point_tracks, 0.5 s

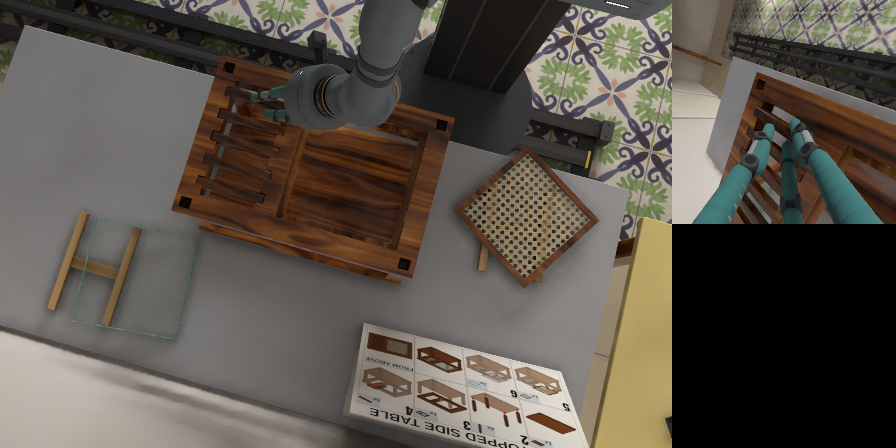R -121 -218 1128, -57 -12 81, 62 -72 33, 28. Base. Camera 1350, 0 -15 -99
0: (302.8, 98.1, 1.031)
1: (258.4, 109.7, 1.120)
2: (275.9, 92.1, 1.136)
base: (0.000, 0.000, 0.000)

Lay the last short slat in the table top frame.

0: (302.4, 96.3, 1.020)
1: (257.5, 108.3, 1.110)
2: (275.4, 90.3, 1.125)
